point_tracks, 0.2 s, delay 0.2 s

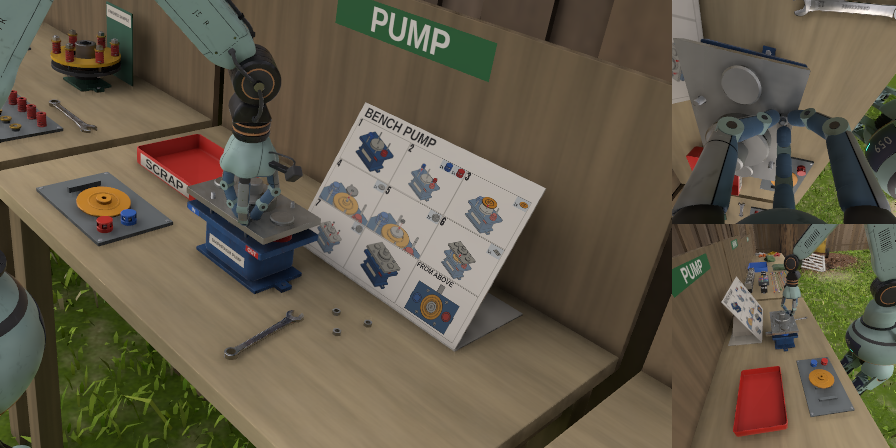R -150 -18 1292, -11 83 55, -90 15 -41, 12, tips 0 -15 147, 12 7 146, -13 7 147. Base. Camera 758, 12 -87 -48
0: (249.1, 149.8, 1.226)
1: (254.9, 211.1, 1.298)
2: (236.6, 214.0, 1.285)
3: (0.000, -0.015, 0.147)
4: (0.012, 0.007, 0.146)
5: (-0.013, 0.007, 0.147)
base: (0.000, 0.000, 0.000)

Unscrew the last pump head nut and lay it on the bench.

0: (249.3, 151.1, 1.227)
1: (251.4, 212.3, 1.298)
2: (241.1, 215.2, 1.288)
3: (0.000, -0.008, 0.144)
4: (0.006, 0.003, 0.143)
5: (-0.004, 0.003, 0.143)
